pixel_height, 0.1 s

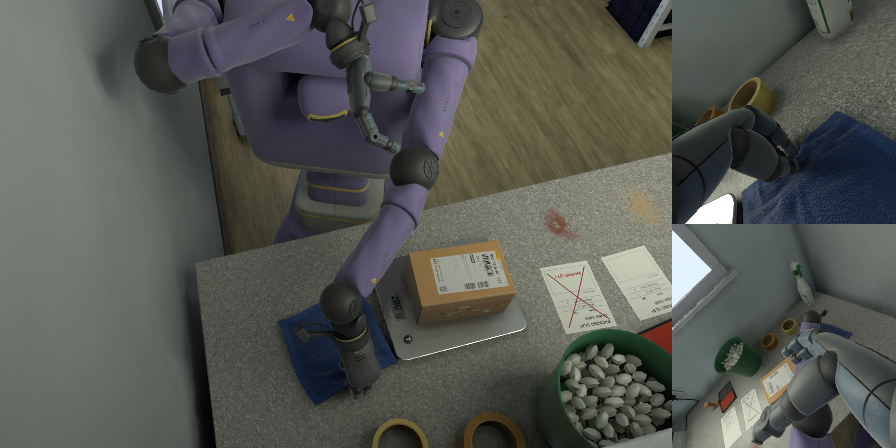R 86 606 565, 88 42 -24, -44 46 -77, 83, tips 17 -11 104, 26 92 107, 7 92 107. L 0 984 255, -4 100 9, -43 -10 90, 0, tips 17 -29 107, 26 -44 107, 7 -44 107. Camera 1001, -3 85 52, 100 4 0

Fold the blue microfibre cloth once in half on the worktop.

R403116395500500500499t500500500i500500500m500500500 L353378013500500500500t502474490i500513492m500507496
